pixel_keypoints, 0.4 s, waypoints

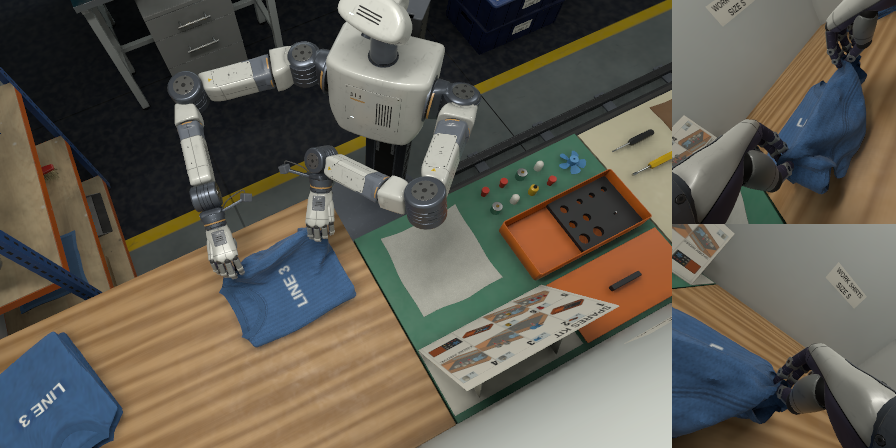R -275 128 1355, 15 72 68, 27 63 -72, 0, tips 16 45 122, 24 56 125, 4 56 126, -13 50 122, -27 51 110. L -58 22 1394, 3 56 83, 9 -83 55, 2, tips 17 -44 122, 21 -62 126, 4 -59 126, -13 -54 122, -28 -55 109. Base. Camera 2201, -4 -42 -91

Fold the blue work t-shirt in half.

R386514536399556532400562532t503524487i496483492m501490495r500500500l500500500 L472467533476501528475506532t501476488i499520492m501510496r500501500l500500500 B500500500
